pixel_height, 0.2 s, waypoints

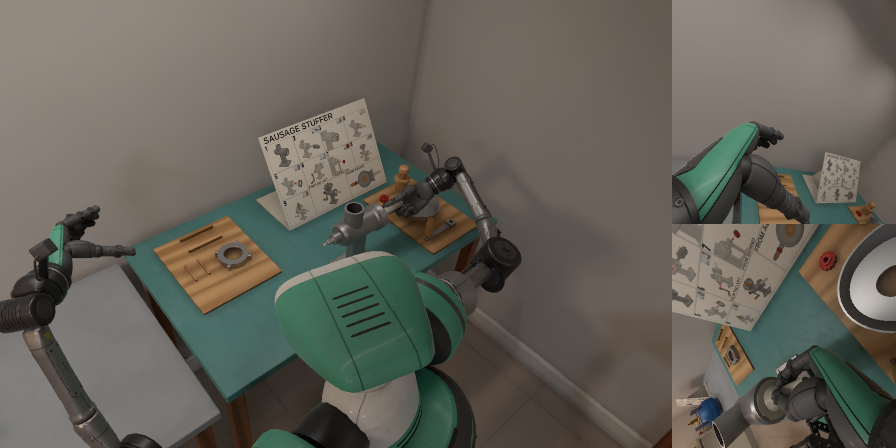R 188 915 1097, -79 3 -61, -28 87 40, 4, tips 20 38 123, 23 52 123, 7 62 125, -10 43 56, -22 42 51. L -384 640 671, 59 34 73, 72 18 -67, 96, tips 15 12 123, 21 -106 124, 4 -106 125, -13 -107 122, -28 -104 102. Base. Camera 1070, 3 67 74, 100 -4 0

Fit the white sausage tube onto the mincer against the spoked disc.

R387206155500500500498t496501500i500499499m501498500r500499500l500500500 L109231431 B500500500
